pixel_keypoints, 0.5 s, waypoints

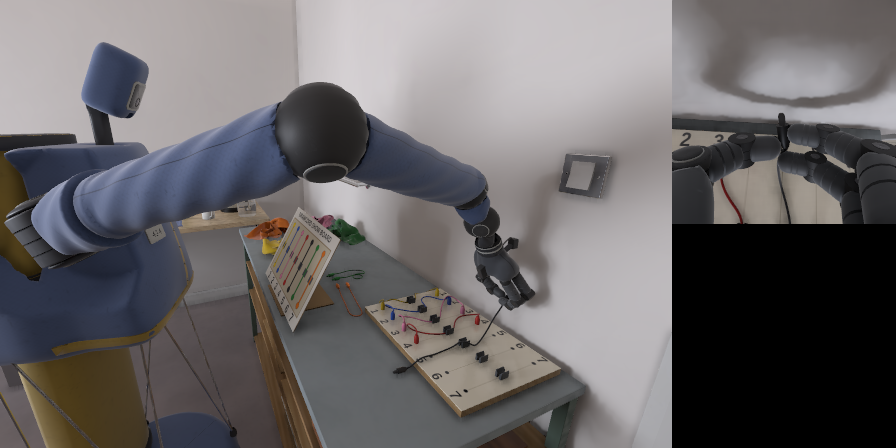R 453 201 841, 45 78 43, 38 27 -89, 1, tips 0 -15 158, 15 13 160, -15 5 159. Base. Camera 566, -1 -96 -29

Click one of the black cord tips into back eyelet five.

R658546492668594488671598497t500501499i500498499m500500500 B500500500
